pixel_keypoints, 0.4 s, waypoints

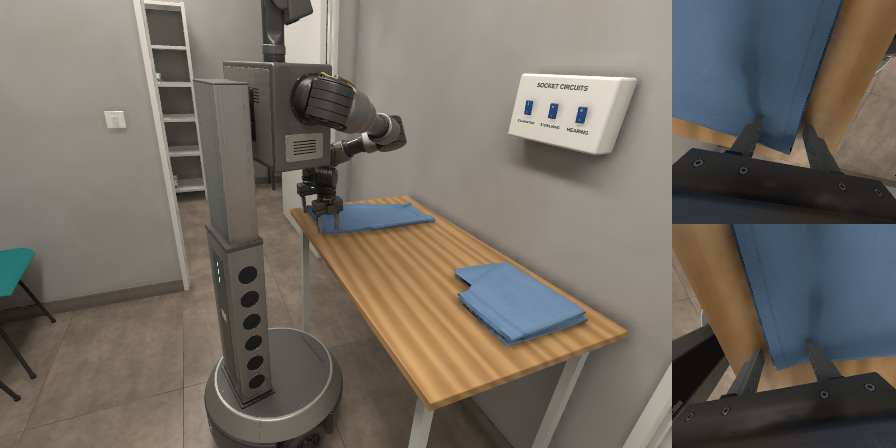R -29 17 1362, 3 90 44, 93 -19 32, 57. L -105 -68 1543, 3 90 44, -93 19 -32, 55. Base. Camera 1397, 3 -91 -41

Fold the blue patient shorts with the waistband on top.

R490464501484508503500503500 L474438501469478502482474500 B500500500
